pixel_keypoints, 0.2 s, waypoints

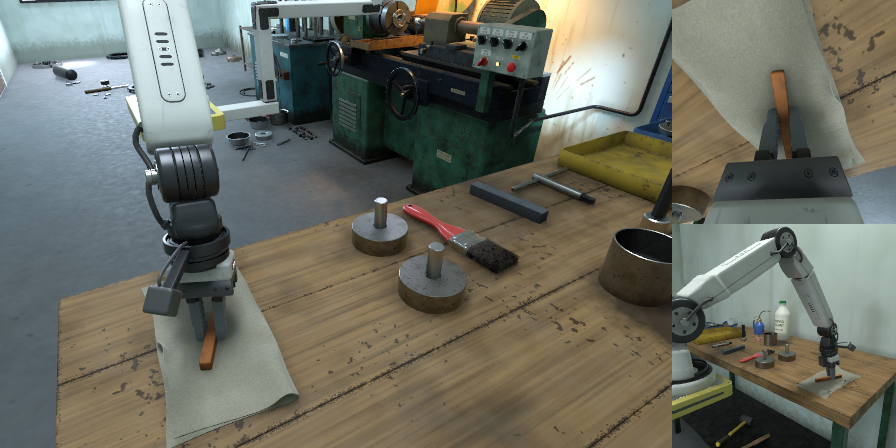R -148 124 497, 2 93 36, -100 5 -7, 12. Camera 379, -1 -86 -52

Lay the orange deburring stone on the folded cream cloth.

R361515500397652501352657498
